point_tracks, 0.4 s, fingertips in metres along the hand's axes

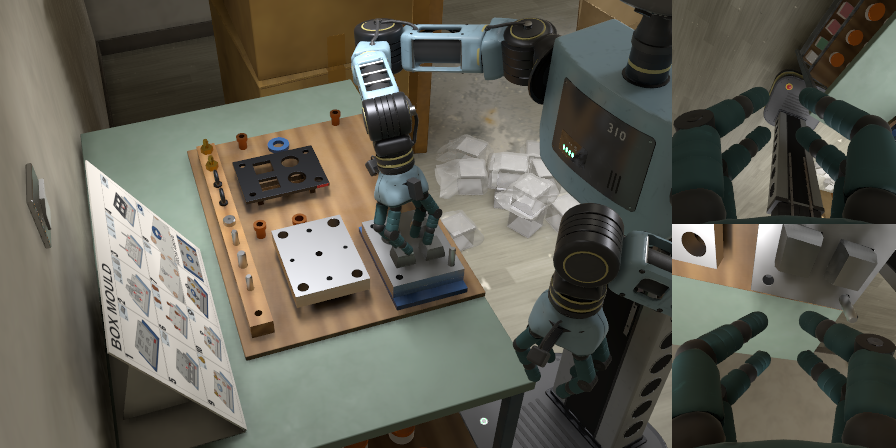R 125 25 1278, 21 87 45, 84 -40 37, 23, tips 19 -20 131, 19 19 131, -19 19 131, -19 -20 131. L 274 183 949, 4 73 68, -77 -41 48, 22, tips 19 19 131, 19 -19 131, -19 -19 131, -19 18 131. Base. Camera 1037, -4 -73 -68
0: (397.3, 173.7, 1.224)
1: (399.5, 243.0, 1.270)
2: (420.1, 232.6, 1.286)
3 thumb: (0.019, -0.020, 0.131)
4 index: (0.019, 0.019, 0.131)
5 middle: (-0.019, 0.019, 0.131)
6 ring: (-0.019, -0.020, 0.131)
10: (571.6, 306.8, 0.867)
11: (540.0, 361.4, 0.960)
12: (570.6, 378.3, 0.939)
13 thumb: (0.019, 0.019, 0.131)
14 index: (0.019, -0.019, 0.131)
15 middle: (-0.019, -0.019, 0.131)
16 ring: (-0.019, 0.018, 0.131)
base: (0.000, 0.000, 0.000)

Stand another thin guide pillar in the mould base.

0: (320.0, 186.4, 1.220)
1: (314.2, 253.0, 1.274)
2: (339.5, 249.0, 1.279)
3 thumb: (0.019, -0.019, 0.131)
10: (571.6, 307.0, 0.867)
11: (539.9, 361.5, 0.960)
12: (570.8, 378.5, 0.939)
13 thumb: (0.019, 0.019, 0.132)
16 ring: (-0.019, 0.019, 0.131)
